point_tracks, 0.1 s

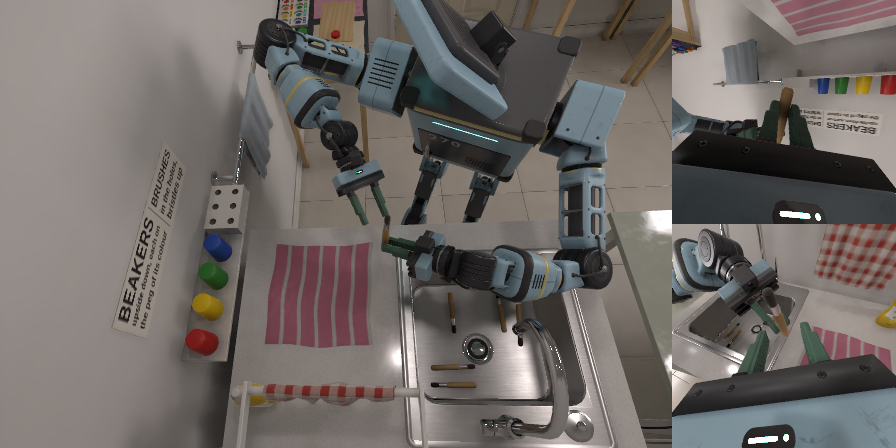R 90 -20 894, 40 92 -1, -88 38 -28, 45. L 129 50 911, -81 -22 54, -53 65 -54, 15. Base. Camera 1975, -11 -44 -89
0: (353.0, 168.3, 0.895)
1: (384.6, 209.7, 0.903)
2: (361.3, 219.8, 0.885)
10: (435.7, 257.1, 0.846)
11: (384.9, 248.8, 0.902)
12: (391.5, 238.9, 0.920)
base: (0.000, 0.000, 0.000)

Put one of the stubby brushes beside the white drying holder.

0: (353.2, 168.3, 0.895)
1: (384.8, 209.7, 0.903)
2: (361.5, 219.8, 0.884)
10: (434.9, 256.5, 0.845)
11: (384.3, 247.8, 0.901)
12: (390.4, 238.7, 0.918)
